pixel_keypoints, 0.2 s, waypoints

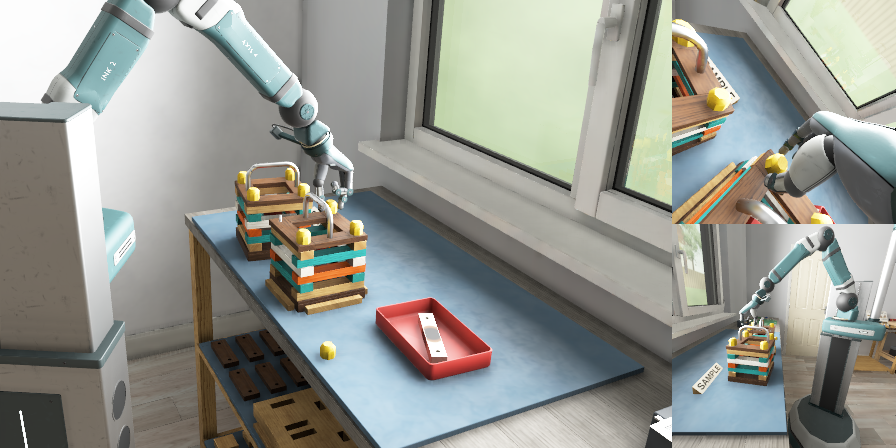R -9 -43 1507, -8 96 27, 79 -10 60, 20, tips 15 22 125, 15 70 126, 7 44 74. Base. Camera 714, 3 -92 -38

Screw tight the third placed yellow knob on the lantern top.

R485385511491469503496466498t500507500i500496500m500499500 B500500500
